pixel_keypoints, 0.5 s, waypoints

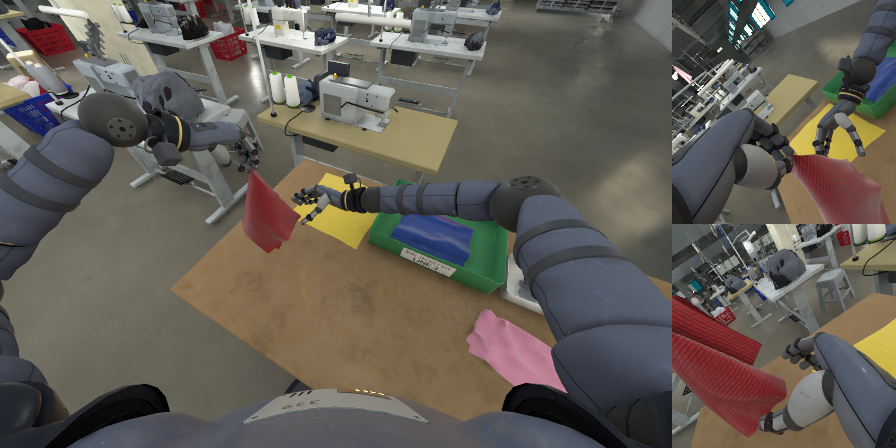R -106 -44 671, -84 53 12, -38 -73 57, 80, tips 15 1 125, 21 95 126, 4 97 125, -13 95 122, -27 97 106. L -200 -129 511, 20 44 88, -69 70 -20, 0, tips 15 -45 122, 21 -58 125, 4 -56 123, -12 -55 122, -28 -57 109. Base. Head 0 52. Camera 666, 0 -61 -79

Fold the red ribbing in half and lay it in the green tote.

R489450507462500509452469497t500505499i500493499m500491500r500494500l500493503 L376349499t502489495i500509497m500502499r500499500l500499500 B500500500
